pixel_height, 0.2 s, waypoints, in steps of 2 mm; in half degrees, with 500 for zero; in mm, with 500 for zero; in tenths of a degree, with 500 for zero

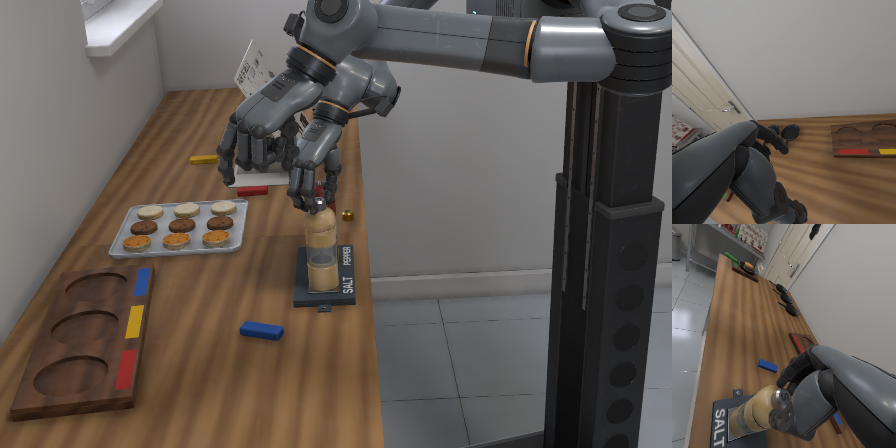R -62 577 1402, -1 100 1, -65 0 -76, 29, tips 17 24 123, 26 70 125, 6 70 125, -13 40 63. L -119 388 1058, -12 98 17, 77 -1 63, 46, tips 17 -4 124, 27 -88 125, 6 -44 75, -13 -40 66. Base. Camera 1610, -2 41 91, 100 6 0

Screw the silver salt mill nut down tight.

R317200516499448499499t500500500i500499500m500500500r500500502 L259169611500500500499t500500500i500500500m500500500r500500500 B500500500
